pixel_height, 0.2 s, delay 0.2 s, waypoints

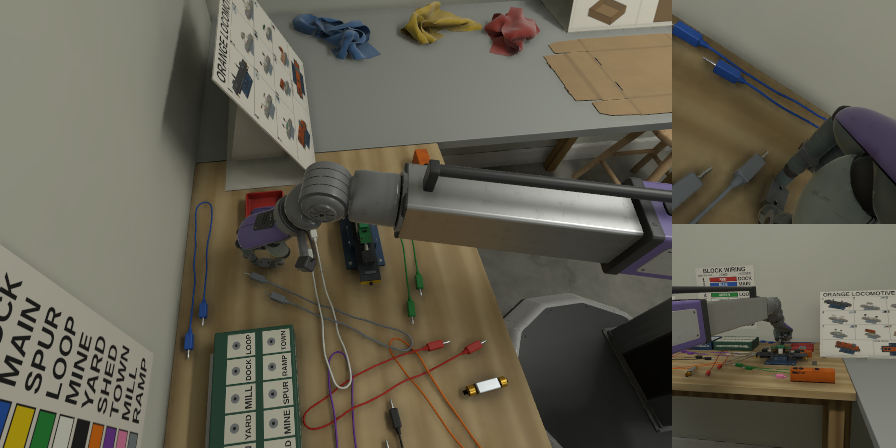R -124 611 330, 0 100 1, -99 0 14, 2, tips 16 33 121, 16 66 123, 7 32 70, -7 29 65, -17 31 57. Base. Camera 625, 0 83 56, 100 0 0

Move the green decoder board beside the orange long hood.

R265256031500500500507t500494500i500503500m500500505r500500505l500499505
